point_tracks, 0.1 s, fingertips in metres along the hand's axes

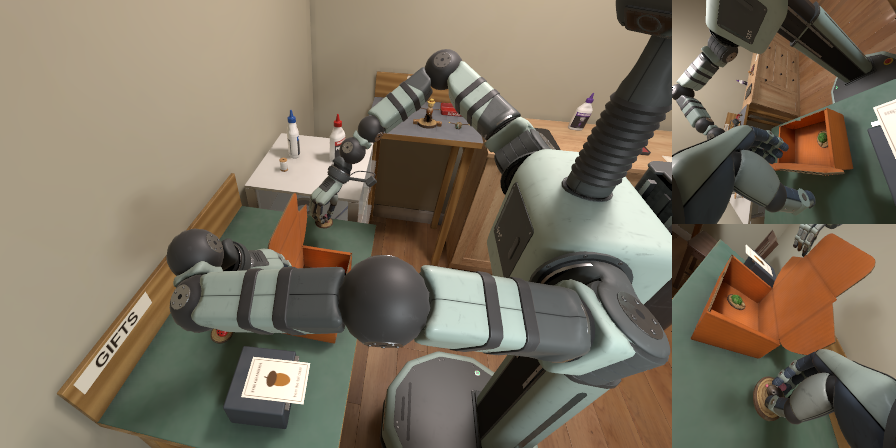R -32 -17 945, -5 77 64, -77 38 -52, 11, tips 13 28 104, 18 51 105, 3 51 105, -11 46 103. L -132 118 626, -18 58 79, -82 36 -45, 57, tips 13 -5 105, 18 -74 105, 4 -74 105, -10 -75 102. Base. Camera 714, 1 -75 -67
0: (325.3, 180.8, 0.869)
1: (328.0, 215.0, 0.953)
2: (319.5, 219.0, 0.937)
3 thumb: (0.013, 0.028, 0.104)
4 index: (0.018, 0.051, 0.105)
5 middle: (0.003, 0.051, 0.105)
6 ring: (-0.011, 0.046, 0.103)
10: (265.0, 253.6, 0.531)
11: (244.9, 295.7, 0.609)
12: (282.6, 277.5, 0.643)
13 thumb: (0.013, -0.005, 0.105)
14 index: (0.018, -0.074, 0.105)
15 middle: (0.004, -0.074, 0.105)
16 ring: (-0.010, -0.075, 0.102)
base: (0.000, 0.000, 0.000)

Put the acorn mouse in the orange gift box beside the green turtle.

0: (331.8, 183.9, 0.838)
1: (332.7, 219.6, 0.920)
2: (327.1, 222.4, 0.909)
3 thumb: (0.014, 0.040, 0.100)
4 index: (0.017, 0.042, 0.102)
5 middle: (0.003, 0.046, 0.103)
6 ring: (-0.011, 0.046, 0.102)
10: (264.8, 253.7, 0.530)
11: (244.7, 295.8, 0.608)
12: (282.6, 277.6, 0.643)
13 thumb: (0.013, -0.004, 0.104)
14 index: (0.018, -0.075, 0.105)
15 middle: (0.003, -0.075, 0.105)
